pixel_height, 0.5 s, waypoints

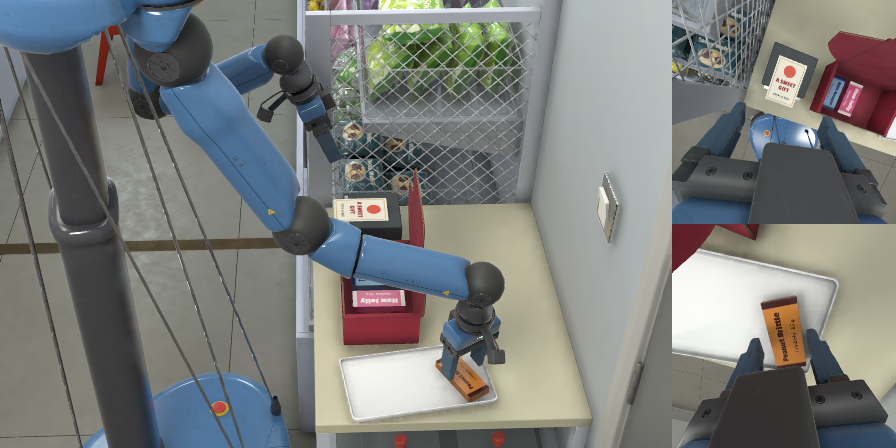R 225 1359 1222, -6 99 10, 85 0 52, 57. L -20 1146 1631, 37 93 7, 20 0 -98, 94. Base. Camera 1407, 0 64 77, 100 1 0

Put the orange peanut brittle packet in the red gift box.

R460366037501500501500 L328140261 B500500500
